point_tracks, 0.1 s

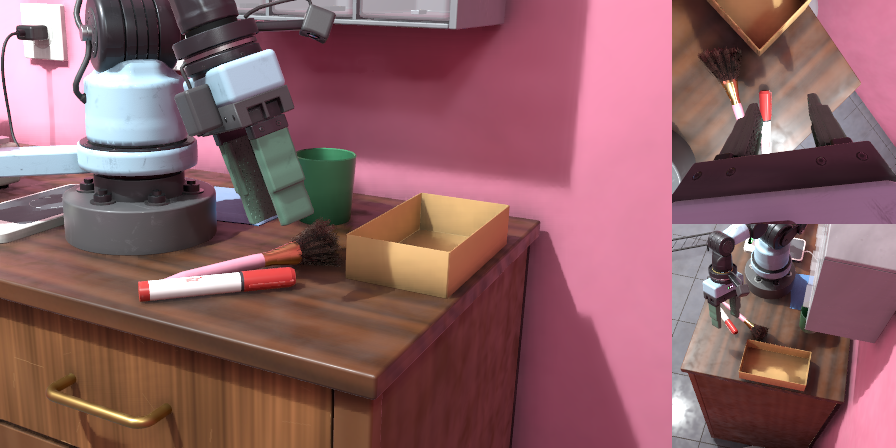R -50 -15 681, 32 93 19, 47 2 -88, 56. Camera 1042, 2 -96 -29
0: (225.6, 67.9, 0.658)
1: (258.2, 205.1, 0.715)
2: (294.6, 205.3, 0.648)

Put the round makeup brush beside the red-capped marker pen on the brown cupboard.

0: (236.5, 55.1, 0.643)
1: (280.9, 200.0, 0.688)
2: (321.0, 184.1, 0.616)
